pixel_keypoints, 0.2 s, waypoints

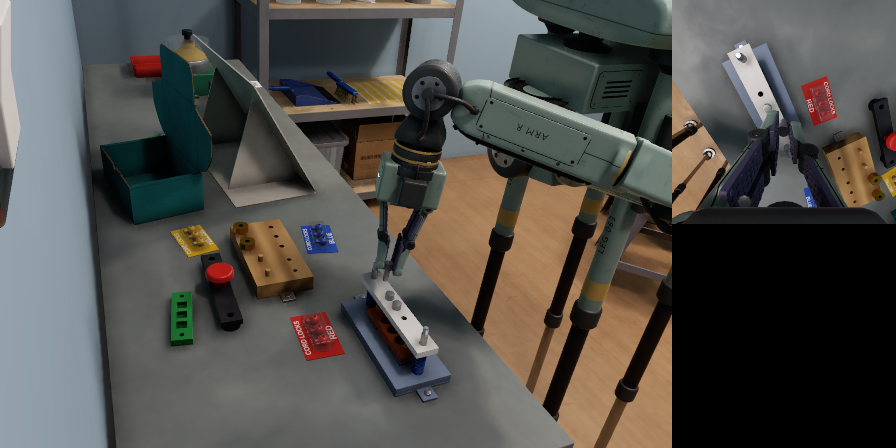R 78 48 823, -18 89 43, -98 -17 -6, 11. Base. Camera 611, 7 -86 -51

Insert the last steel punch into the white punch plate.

R581469471574580482560578484 B500500500
